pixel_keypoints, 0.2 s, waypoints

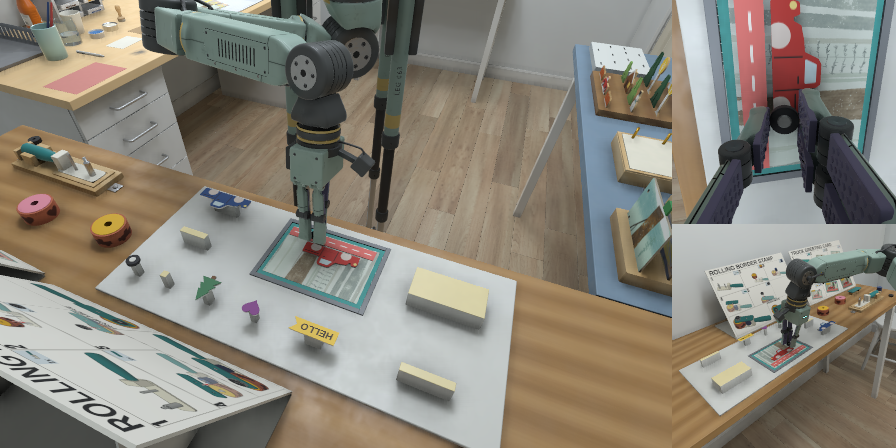R -32 5 639, -4 85 52, -39 47 -79, 19. Base. Camera 496, 2 -72 -69

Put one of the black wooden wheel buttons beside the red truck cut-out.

R479422483484504502476522513
